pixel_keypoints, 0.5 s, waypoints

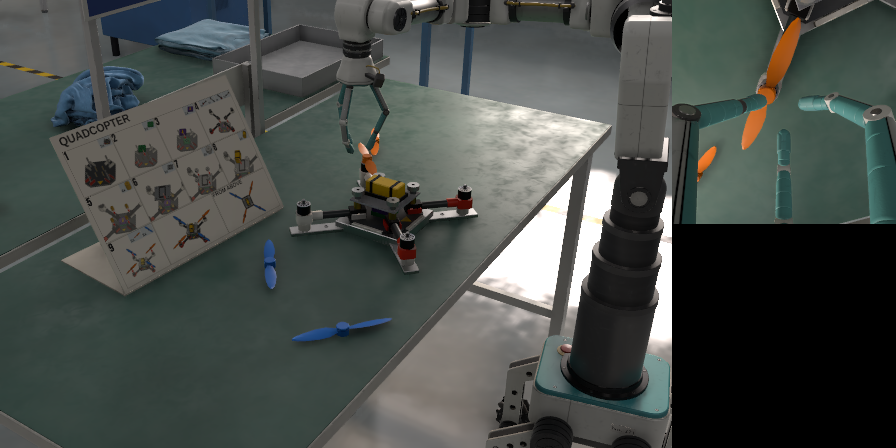R 44 -176 1771, 0 87 49, -100 3 -4, 39, tips 0 -28 202, 21 12 200, -22 12 200. Base. Camera 817, 0 -87 -49

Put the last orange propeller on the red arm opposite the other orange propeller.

R519298500534374500505375500t500501498i503502500m498501500
